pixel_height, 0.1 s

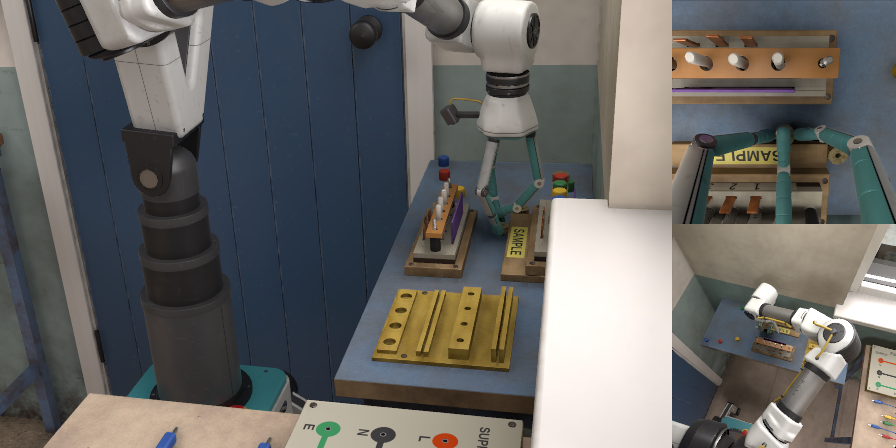R 217 552 1197, 0 100 0, 70 0 72, 26, tips 0 -18 199, 16 10 200, 18 -11 179. Base. Camera 569, -3 41 91, 100 7 0

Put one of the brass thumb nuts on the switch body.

R505223018500500500485t500504499i497495499m500500500 B500500500
